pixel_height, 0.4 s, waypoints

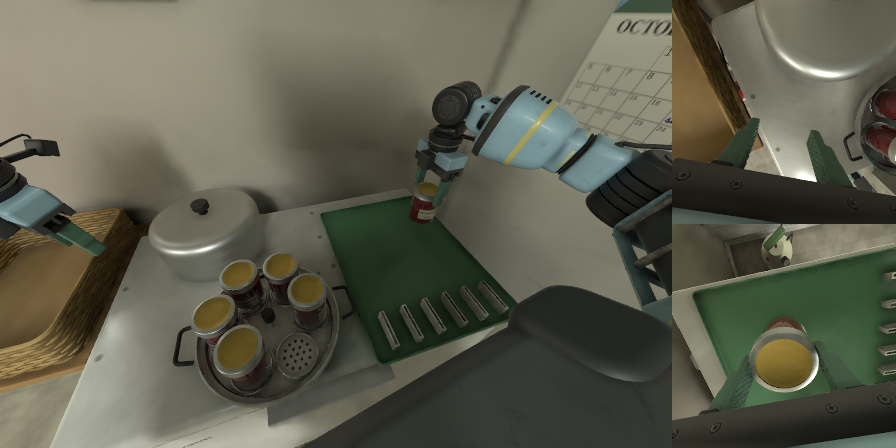R 234 342 492, 0 100 0, 33 0 -95, 70. L -440 295 274, 4 99 17, 95 1 -31, 58. Base. Camera 499, 0 68 74, 100 0 0

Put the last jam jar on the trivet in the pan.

R411176255500474500491 L080242203 B500500500
